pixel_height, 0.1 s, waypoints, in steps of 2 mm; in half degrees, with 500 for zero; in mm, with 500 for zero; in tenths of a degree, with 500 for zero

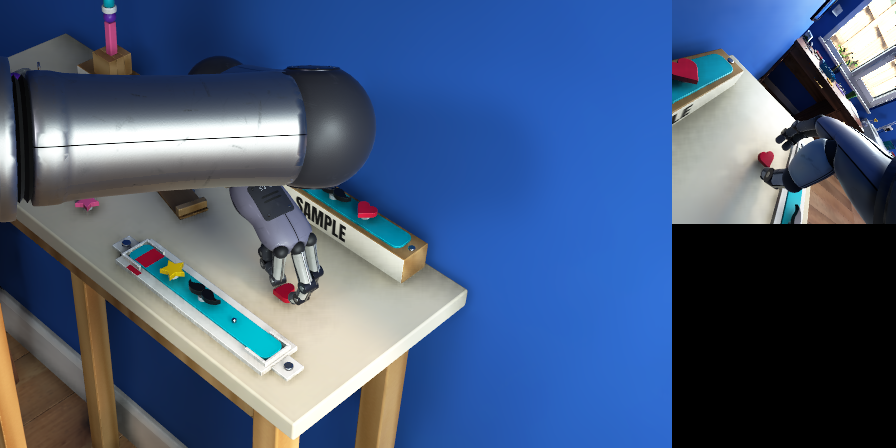R -4 781 836, 0 100 0, 63 0 -78, 36, tips 13 15 104, 20 63 105, 5 64 105, -8 34 55. Base. Camera 1612, 4 65 76, 100 -6 0

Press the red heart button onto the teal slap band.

R284276416500498500499t500500500i500500500m500500500r500499499 B501499500
